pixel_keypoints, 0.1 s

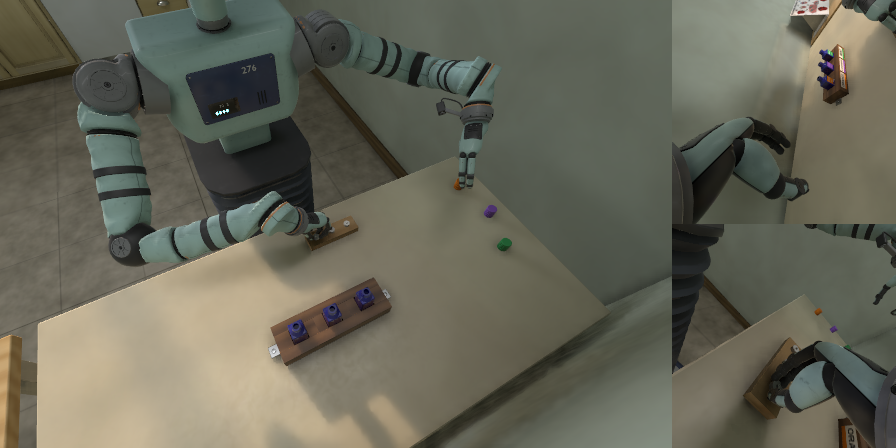R -52 29 810, -1 55 84, 88 -39 27, 8, tips 13 28 104, 21 49 106, 6 50 105. L 292 -106 698, 20 79 59, 33 -62 71, 45, tips 13 -10 105, 20 -68 106, 5 -68 105. Base. Camera 724, 1 -55 -83

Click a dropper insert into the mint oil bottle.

R476469480475514483482509480t501511497i499494498m499495498 L631350500629418497628438504t500501500i500499500m500500500 B500500500
